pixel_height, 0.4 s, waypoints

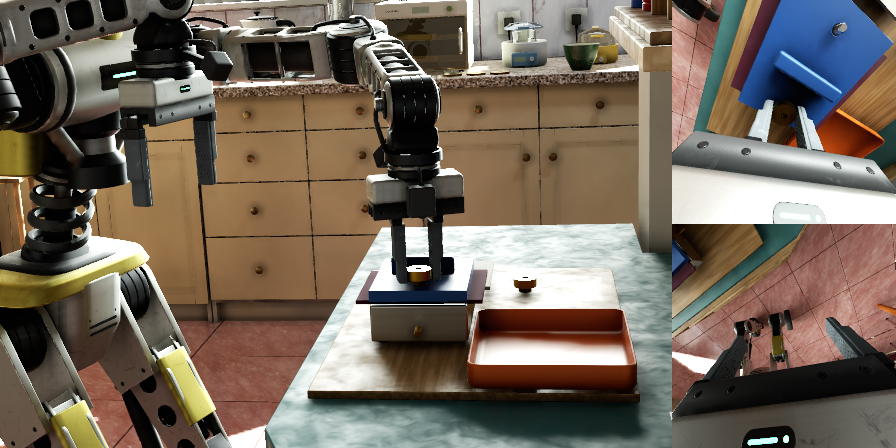R -192 226 1225, 0 100 0, -47 0 -88, 110. L 80 372 1331, 0 100 0, 99 0 14, 31. Base. Camera 469, -1 22 97, 100 6 0

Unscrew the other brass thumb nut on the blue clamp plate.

R175183243 L418270097500397500470 B500500500
